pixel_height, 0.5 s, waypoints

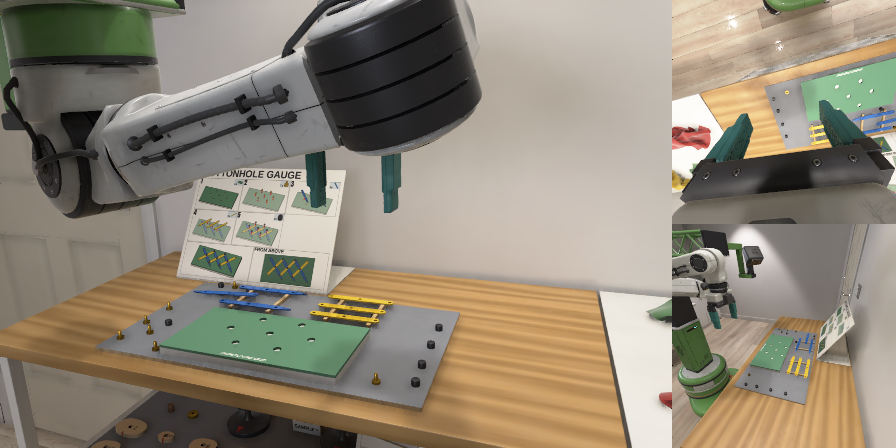R 18 145 686, 0 100 0, -90 0 44, 94. Base. Camera 461, -1 25 97, 100 4 0

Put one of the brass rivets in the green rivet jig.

R294257200501495500500 B500500500
